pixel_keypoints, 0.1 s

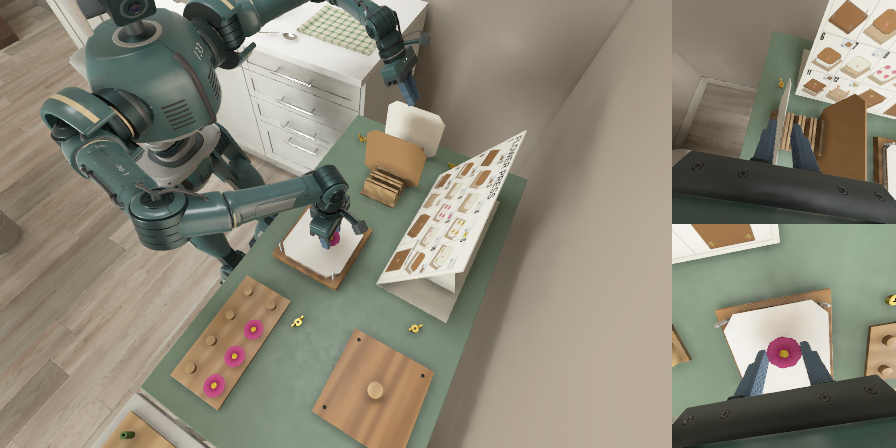R -12 30 853, 1 52 85, -46 76 -46, 45. L 214 -350 950, 50 67 54, -51 74 -45, 21. Base. Camera 1680, -1 -52 -85

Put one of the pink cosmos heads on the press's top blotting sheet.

R508462535512490528502515534 L558251500 B500500500
